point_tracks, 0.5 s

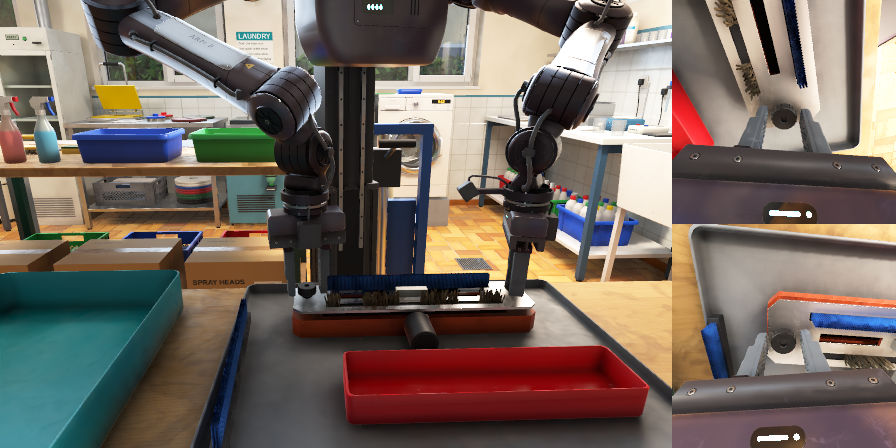R -45 95 673, 0 95 30, 98 -7 19, 38. L 283 91 686, 0 95 30, 27 -29 92, 38. Base. Camera 366, 0 -95 -31
0: (304.4, 210.0, 0.637)
1: (287.7, 286.1, 0.668)
2: (324.5, 282.7, 0.679)
10: (524.3, 207.5, 0.649)
11: (512.1, 273.4, 0.712)
12: (516.2, 288.5, 0.659)
base: (0.000, 0.000, 0.000)

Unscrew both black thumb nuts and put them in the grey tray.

0: (303.9, 210.2, 0.636)
1: (299.4, 285.2, 0.671)
2: (312.2, 284.0, 0.675)
10: (524.1, 207.7, 0.650)
11: (513.2, 278.2, 0.695)
12: (514.7, 283.5, 0.677)
